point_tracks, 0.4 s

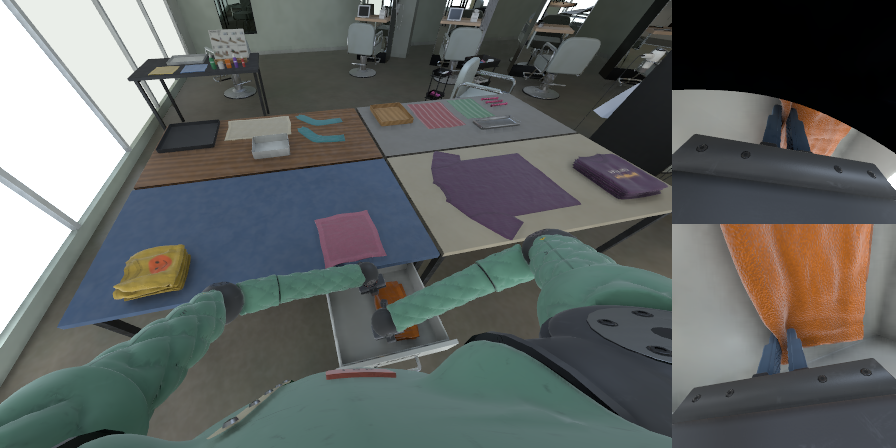R 219 445 909, 27 56 78, 94 -33 -9, 11. L 177 309 1022, 28 57 77, 94 -34 -9, 9. Base. Head -12 50. Camera 1671, 0 -64 -77
0: (386.0, 326.6, 0.816)
1: (385.2, 333.8, 0.910)
2: (392.5, 331.6, 0.908)
10: (369.6, 280.9, 0.929)
11: (376.8, 289.8, 1.021)
12: (370.8, 291.7, 1.023)
base: (0.000, 0.000, 0.000)
head: (-0.211, 0.874)

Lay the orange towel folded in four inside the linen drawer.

0: (384.0, 327.4, 0.813)
1: (385.7, 334.0, 0.907)
2: (391.9, 332.0, 0.903)
10: (367.8, 281.0, 0.928)
11: (376.1, 289.3, 1.019)
12: (371.0, 291.1, 1.022)
